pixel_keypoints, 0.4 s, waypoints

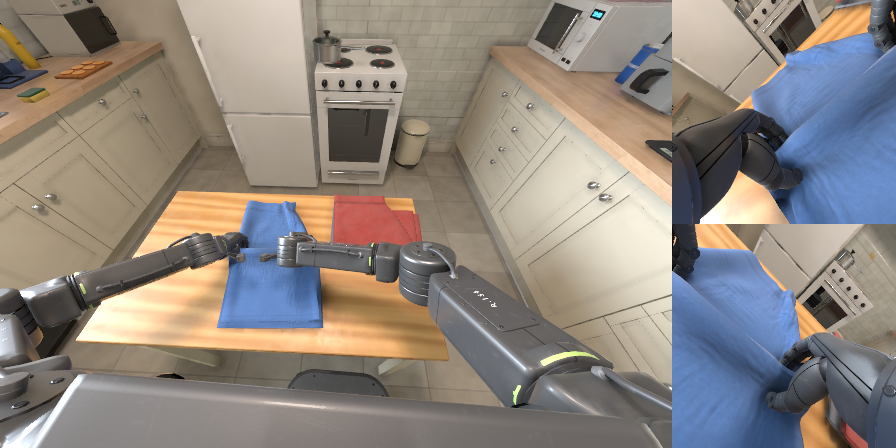R -118 92 725, -1 60 80, 0 -80 60, 38, tips 12 15 104, 17 65 105, 3 67 105, -11 64 102, -23 65 92. L -302 93 724, 0 60 80, -1 80 -60, 40, tips 13 -14 104, 18 -66 105, 4 -67 105, -10 -65 102, -23 -67 92. Base. Head 4 52. Camera 643, 0 -62 -79

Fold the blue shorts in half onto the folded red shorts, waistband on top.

R458510506463546522464537490t502531492i500481496m500486498r500492500l500491500 L392510506406545522408538489t503467491i499521496m500514497r500510500l500510500 B500500500 E499500
